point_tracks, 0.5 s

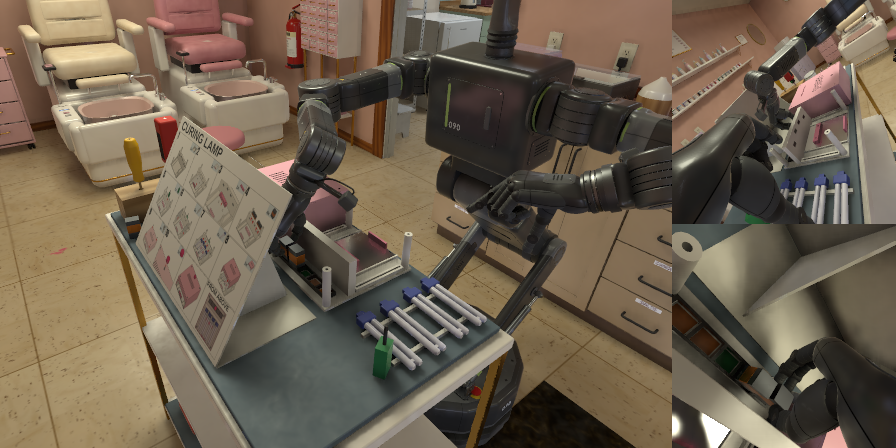R -101 38 907, -1 53 85, -78 53 -33, 22, tips 14 29 123, 23 67 125, 6 65 125, -10 43 56, -22 41 51. L 265 2 717, -39 66 64, 79 60 -14, 65, tips 15 9 124, 15 -99 126, 6 -43 74, -10 -40 66, -22 -39 60. Base. Camera 577, 2 -85 -53
0: (280.1, 209.1, 0.805)
1: (294.1, 236.2, 0.914)
2: (277.2, 247.3, 0.900)
3: (0.014, 0.029, 0.123)
4: (0.023, 0.067, 0.125)
5: (0.006, 0.065, 0.125)
6: (-0.010, 0.043, 0.056)
7: (-0.022, 0.041, 0.051)
10: (551.4, 169.1, 0.640)
11: (521.5, 239.8, 0.712)
12: (477.4, 208.4, 0.723)
13: (0.015, 0.009, 0.124)
14: (0.015, -0.099, 0.126)
15: (0.006, -0.043, 0.074)
16: (-0.010, -0.040, 0.066)
17: (-0.022, -0.039, 0.060)
base: (0.000, 0.000, 0.000)

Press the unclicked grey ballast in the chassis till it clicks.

0: (279.5, 202.7, 0.797)
1: (293.7, 230.8, 0.906)
2: (276.7, 241.9, 0.892)
3: (0.014, 0.030, 0.124)
4: (0.023, 0.066, 0.125)
5: (0.006, 0.066, 0.125)
6: (-0.011, 0.043, 0.055)
10: (551.5, 169.0, 0.640)
11: (521.5, 239.7, 0.712)
12: (477.6, 208.4, 0.723)
14: (0.015, -0.102, 0.125)
15: (0.006, -0.044, 0.073)
17: (-0.021, -0.039, 0.060)
